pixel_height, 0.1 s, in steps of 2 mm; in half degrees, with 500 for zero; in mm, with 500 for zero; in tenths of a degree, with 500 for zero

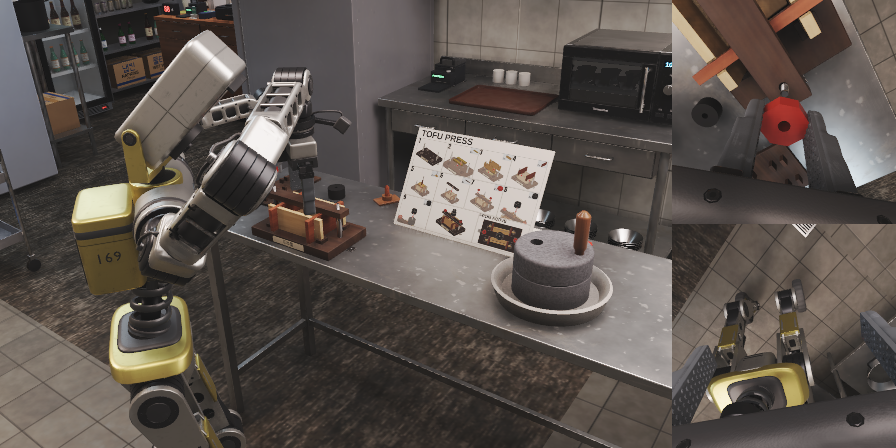R -93 500 1125, 0 100 0, 26 0 -97, 110. L -231 720 1825, 0 100 0, -100 0 -10, 31. Base. Camera 1760, -3 45 89, 100 6 0

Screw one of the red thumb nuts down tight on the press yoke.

R301194630 L272169518500499500489 B500500500
